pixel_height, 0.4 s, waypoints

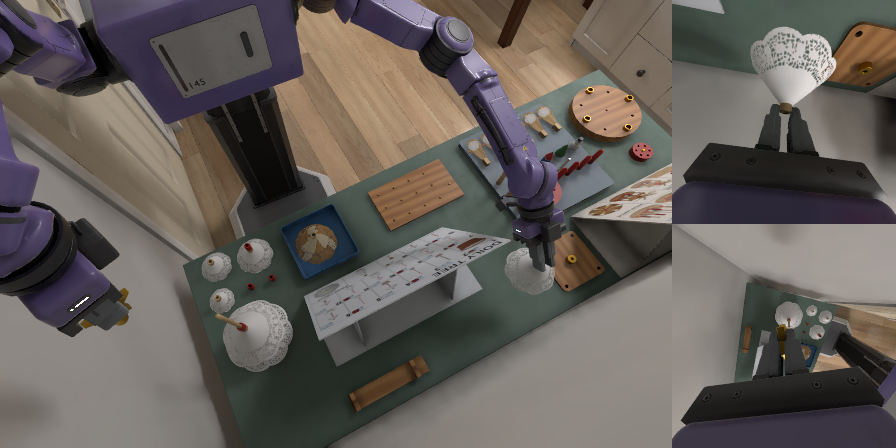R -266 385 70, -13 98 -15, -77 0 63, 10. L 425 839 247, 30 71 -64, 91 0 42, 15. Camera 973, -5 92 39, 100 6 0

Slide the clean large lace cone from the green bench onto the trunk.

R104308588500500500490 L570257285500500500485
